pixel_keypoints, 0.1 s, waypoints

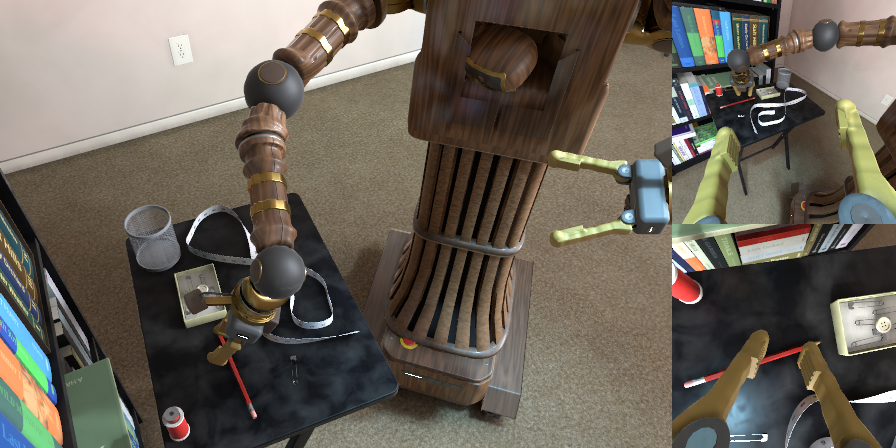R -180 187 869, -49 59 64, 5 -72 69, 34. L 295 -34 727, -95 0 32, 12 -93 36, 100. Camera 1020, 1 -69 -72

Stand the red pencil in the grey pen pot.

R400615485378687505394646502 L823459500719401500722524500
